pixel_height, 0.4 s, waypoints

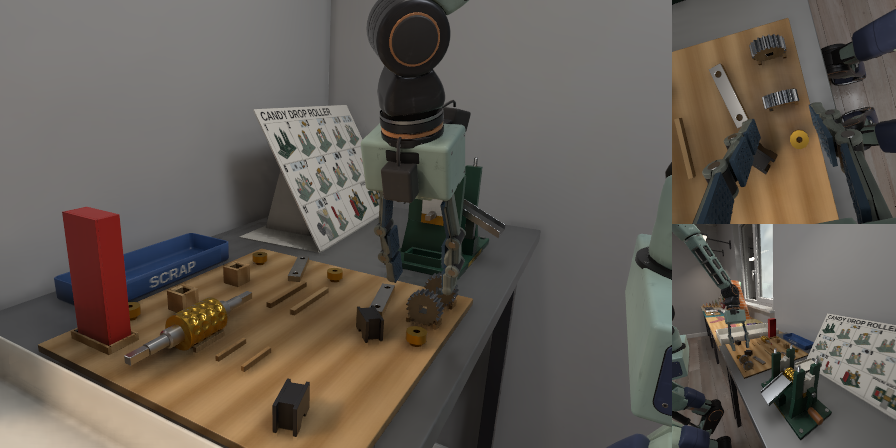R 111 214 549, 17 94 29, 87 -1 -49, 58. Base. Camera 312, 1 28 96, 100 -3 0

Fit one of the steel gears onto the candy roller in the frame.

R421304041500502501499 B500500500
